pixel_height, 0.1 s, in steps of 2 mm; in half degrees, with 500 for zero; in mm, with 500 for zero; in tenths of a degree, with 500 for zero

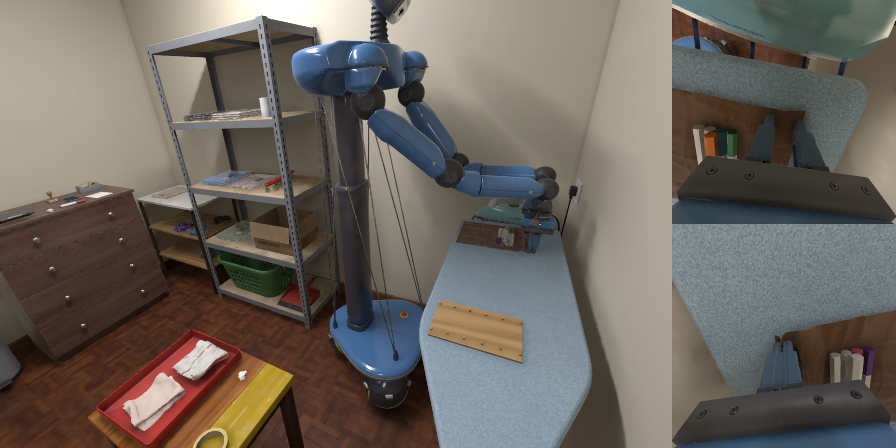R 668 583 960, -1 100 0, -87 -1 50, 2. L 752 583 1102, -1 100 1, 87 2 -50, 28. Base. Camera 1476, -3 41 91, 100 8 0

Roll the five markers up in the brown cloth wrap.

R530249444500500501502 L532229445500500500501 B500500500
